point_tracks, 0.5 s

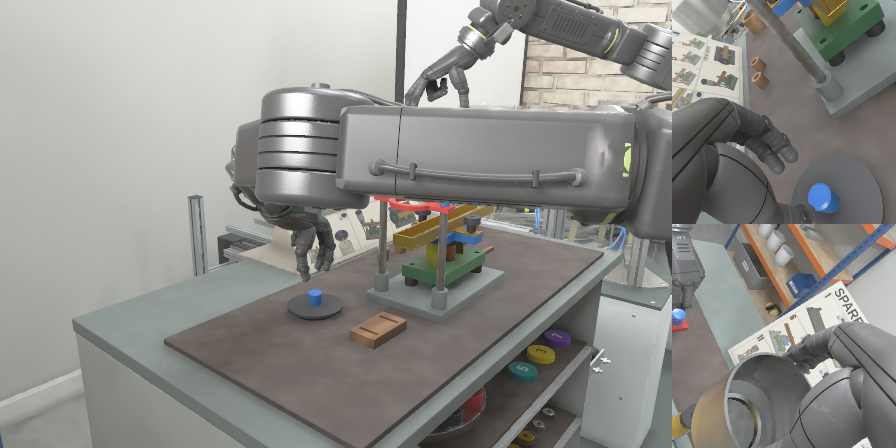R 173 -181 950, 0 96 29, -98 -5 18, 76, tips 13 -4 104, 20 85 105, 5 85 105, -9 35 47, -18 35 42. L -33 69 869, 3 94 34, -51 30 -80, 32, tips 13 -17 104, 20 -62 105, 5 -62 105, -9 -34 56, -18 -33 50. Base. Camera 397, 0 -96 -29
0: (441.5, 40.4, 0.916)
1: (466.9, 115.9, 0.941)
2: (409.1, 114.8, 0.959)
3: (0.013, -0.004, 0.104)
4: (0.020, 0.085, 0.105)
5: (0.005, 0.085, 0.105)
6: (-0.009, 0.035, 0.047)
7: (-0.018, 0.035, 0.042)
10: (309.7, 193.0, 0.829)
11: (303.8, 274.1, 0.849)
12: (322.3, 261.8, 0.890)
13: (0.013, -0.017, 0.104)
14: (0.020, -0.062, 0.105)
15: (0.005, -0.062, 0.105)
16: (-0.009, -0.034, 0.056)
17: (-0.018, -0.033, 0.050)
base: (0.000, 0.000, 0.000)

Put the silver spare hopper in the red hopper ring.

0: (421.8, 15.5, 0.790)
1: (446.4, 103.4, 0.816)
2: (390.4, 102.5, 0.831)
3: (0.014, 0.027, 0.104)
4: (0.019, 0.068, 0.107)
5: (0.005, 0.069, 0.105)
6: (-0.009, 0.036, 0.047)
10: (309.8, 193.0, 0.829)
11: (303.8, 274.2, 0.848)
12: (322.3, 261.8, 0.890)
17: (-0.018, -0.033, 0.049)
